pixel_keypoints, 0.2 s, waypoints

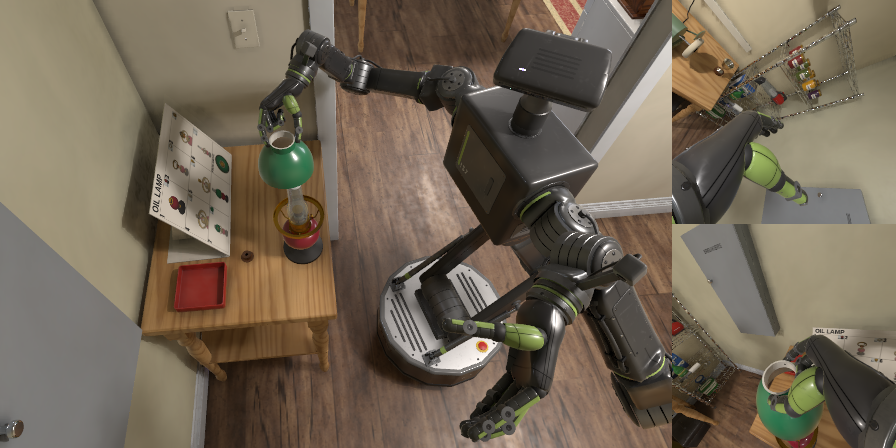R -123 -194 1016, 15 98 14, -98 16 -8, 34, tips 15 14 124, 15 81 125, 6 45 63, -10 42 56, -22 41 51. L 146 174 501, -98 16 -12, -18 -97 18, 96, tips 15 12 123, 21 -106 124, 4 -106 125, -13 -107 122, -28 -104 102. Base. Camera 1195, -2 -55 -84

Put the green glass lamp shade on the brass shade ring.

R441324530459397529443401530t503521497i502479497m500500500r499501500l501499501 L722695500 B500500500
